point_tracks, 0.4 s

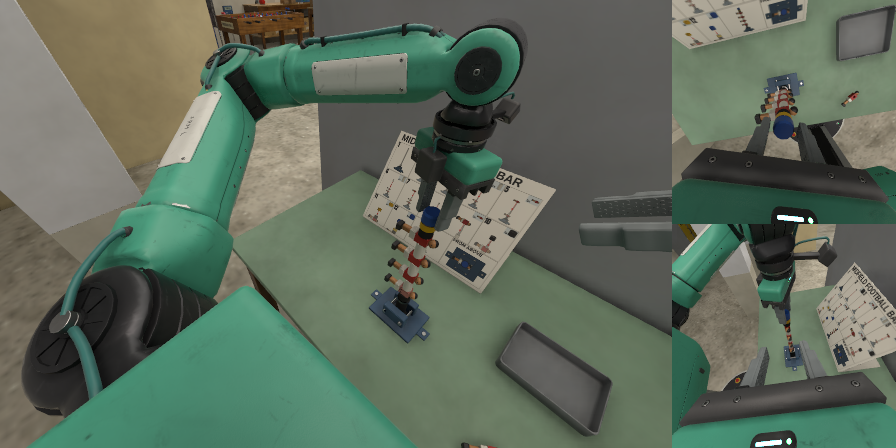R 265 -4 255, -56 2 83, 72 -48 49, 46. L 155 -17 414, 0 73 69, 37 64 -68, 39. Base. Camera 607, 0 -72 -69
0: (885.6, 212.9, 0.156)
1: (595.6, 236.1, 0.239)
2: (609.6, 204.3, 0.272)
10: (456.1, 141.6, 0.331)
11: (444.0, 224.2, 0.394)
12: (420.9, 201.4, 0.434)
base: (0.000, 0.000, 0.000)

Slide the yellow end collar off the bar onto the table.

0: (884.3, 213.1, 0.156)
1: (595.2, 236.1, 0.239)
2: (609.2, 204.3, 0.272)
10: (456.7, 138.8, 0.329)
11: (437.1, 218.7, 0.397)
12: (428.0, 202.6, 0.425)
